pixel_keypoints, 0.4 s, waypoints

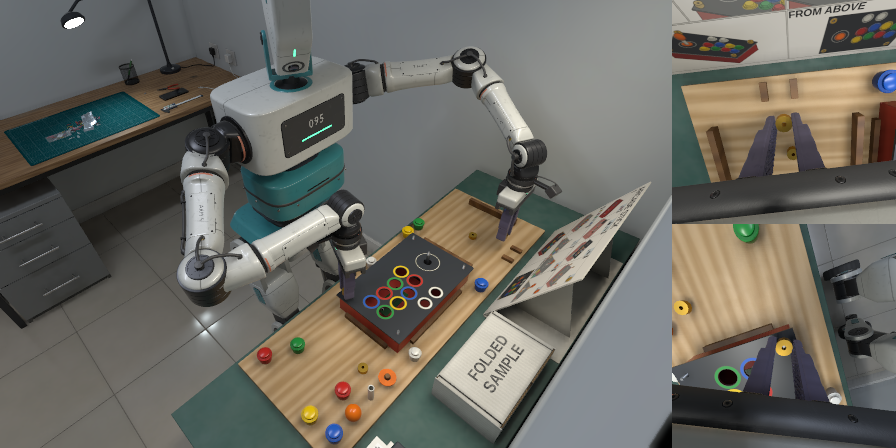R 27 160 1003, 3 74 67, -30 -63 72, 22. L 471 25 1141, 5 74 67, -68 51 -53, 22. Base. Camera 1681, -4 -74 -67

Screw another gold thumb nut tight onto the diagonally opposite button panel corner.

R509546501512600509508591493 L663471462654526468653518462 B500500500
